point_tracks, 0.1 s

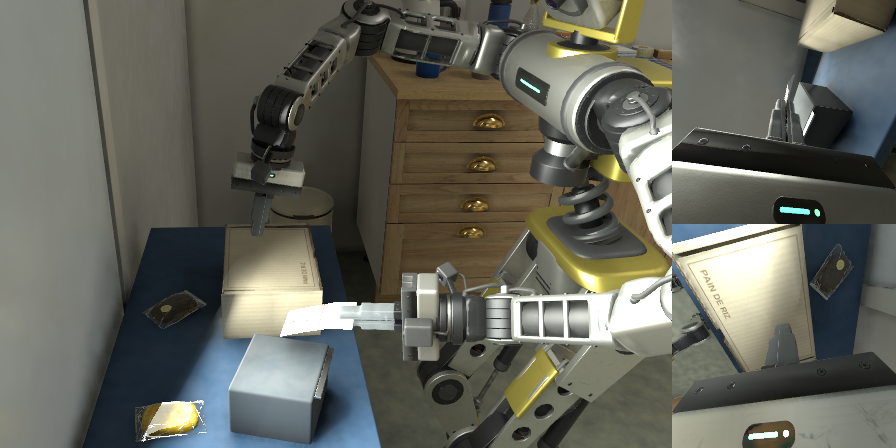R -131 6 1049, -22 88 42, -97 -14 -22, 0. L 18 125 854, -99 0 16, 7 90 44, 0. Base. Camera 625, 4 -89 -45
0: (269.3, 160.6, 0.998)
1: (262.5, 227.6, 1.051)
2: (250.6, 225.9, 1.046)
10: (437.3, 316.6, 0.835)
11: (348.4, 320.8, 0.859)
12: (347.5, 308.5, 0.850)
base: (0.000, 0.000, 0.000)

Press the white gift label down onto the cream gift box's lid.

0: (257.8, 157.6, 0.994)
1: (249.8, 225.1, 1.046)
2: (237.9, 223.1, 1.041)
10: (416.3, 288.3, 0.890)
11: (332.8, 295.5, 0.907)
12: (331.7, 283.8, 0.898)
